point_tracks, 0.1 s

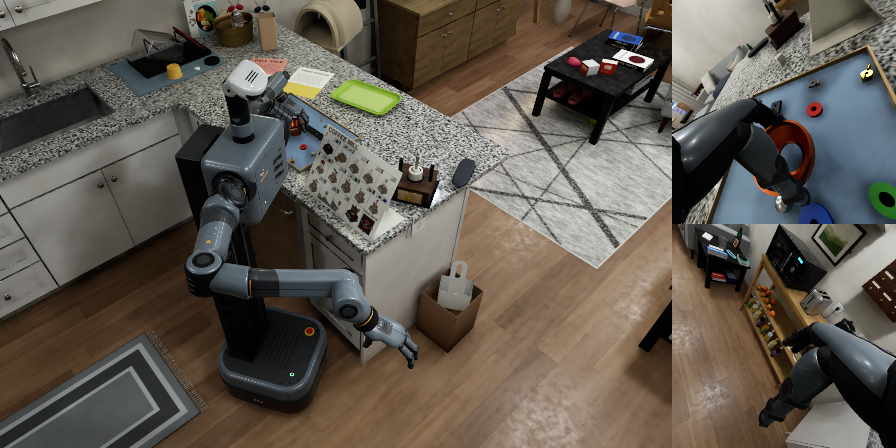R 137 318 1335, 2 70 71, 97 16 -18, 96, tips 16 -13 122, 29 106 123, 6 107 124, -18 107 121. L -194 -458 2457, 2 70 71, -95 -21 24, 95, tips 17 16 120, 29 -101 125, 6 -89 125, -16 -87 121. Base. Camera 1494, -2 -70 -71
0: (390.9, 320.8, 1.249)
1: (366.1, 342.8, 1.346)
2: (410.9, 351.9, 1.325)
3: (0.016, -0.013, 0.122)
4: (0.029, 0.106, 0.123)
5: (0.006, 0.107, 0.124)
6: (-0.018, 0.107, 0.121)
10: (291.7, 103.7, 2.371)
11: (282.5, 123.7, 2.470)
12: (305.2, 127.8, 2.443)
13: (0.017, 0.016, 0.120)
14: (0.029, -0.101, 0.125)
15: (0.006, -0.089, 0.125)
16: (-0.016, -0.087, 0.121)
base: (0.000, 0.000, 0.000)

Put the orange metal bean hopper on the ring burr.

0: (390.7, 321.3, 1.249)
1: (366.0, 343.1, 1.346)
2: (410.8, 352.2, 1.324)
3: (0.017, -0.012, 0.122)
4: (0.029, 0.107, 0.123)
10: (295.1, 100.7, 2.342)
11: (287.3, 121.0, 2.441)
12: (307.0, 125.1, 2.415)
13: (0.015, 0.005, 0.122)
14: (0.028, -0.088, 0.127)
15: (0.006, -0.077, 0.123)
16: (-0.016, -0.086, 0.121)
